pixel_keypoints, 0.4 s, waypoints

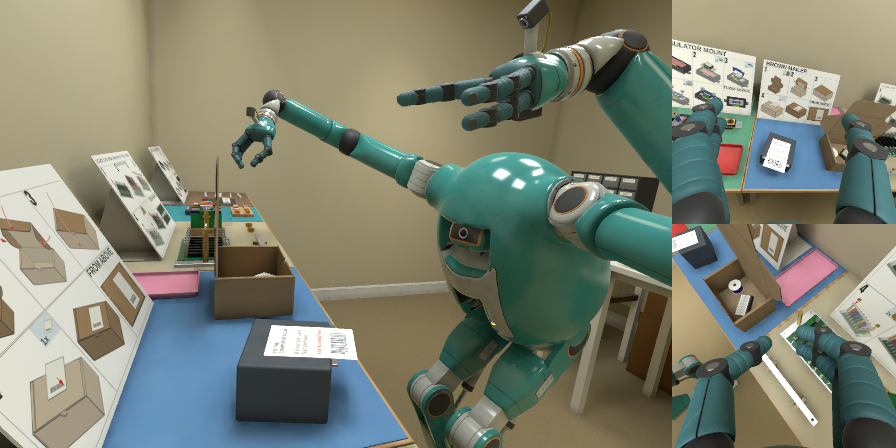R -245 -172 1004, -24 85 -46, -95 -11 30, 26, tips 0 -22 145, 12 21 146, -12 21 147. L 114 -136 408, -95 26 -16, -25 -37 89, 126, tips 0 75 145, 12 -74 147, -12 -74 147. Base. Camera 325, 7 -98 -20

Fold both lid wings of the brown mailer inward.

R426358500417406502405405499t500500500i500500500m500500500 L692287501572312501638326501 B498520474
